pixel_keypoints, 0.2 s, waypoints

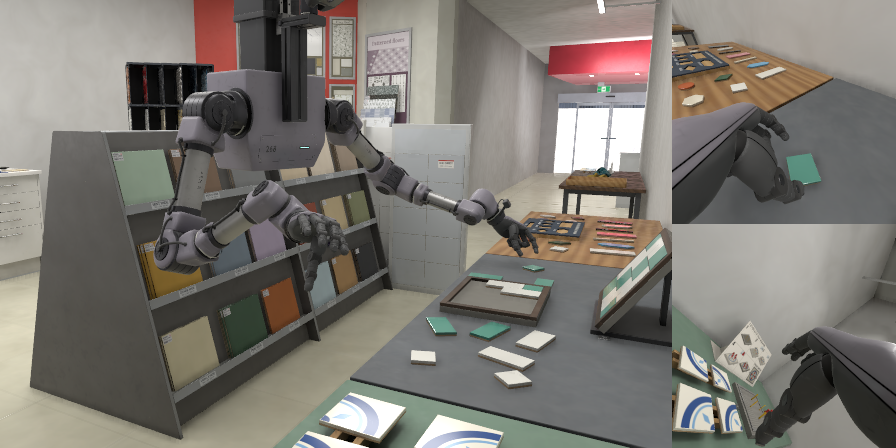R -22 74 945, 4 74 -67, 46 -61 -65, 96, tips 15 -12 123, 26 105 124, 5 106 125, -16 106 122, -40 102 103. L 633 91 1808, 30 90 -33, -79 4 -61, 40, tips 15 -9 124, 24 -84 126, 5 -43 74, -11 -40 66, -27 -38 60. Base. Camera 467, 1 -98 -18

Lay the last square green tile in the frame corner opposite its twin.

R485487500 L676502497685552496696550497t500500500i500501500m500500500r500500499l500500500
